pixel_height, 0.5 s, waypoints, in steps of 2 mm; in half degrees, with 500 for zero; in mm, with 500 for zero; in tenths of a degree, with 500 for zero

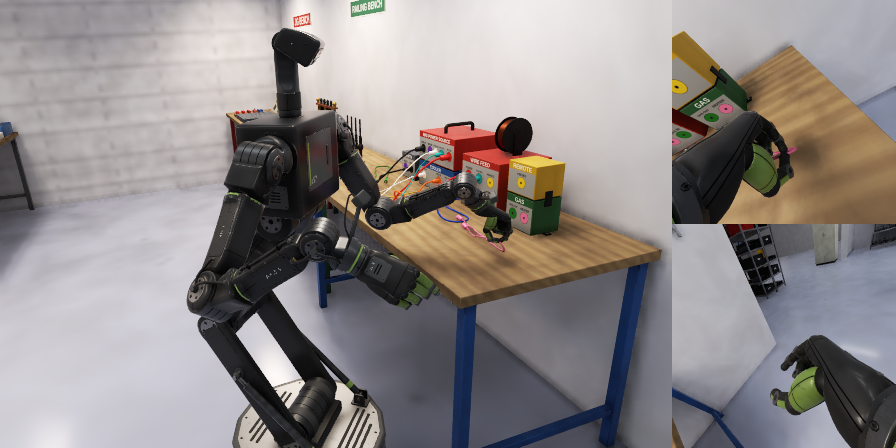R 147 437 828, 64 61 47, 58 1 -81, 19, tips 14 23 124, 15 71 125, 6 44 74, -10 40 66, -22 39 59. L 477 602 1401, 6 99 -14, -92 0 -39, 0, tips 18 -38 106, 19 -52 108, 6 -45 63, -10 -43 56, -22 -42 51. Base. Camera 1457, -2 34 94, 100 5 0

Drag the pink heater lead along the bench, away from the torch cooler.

R424285510500500500500t500500500i500500500m500500500r500500500l500500500 L498260417503501500501t501488494i502511493m500501501r500501500l500500500
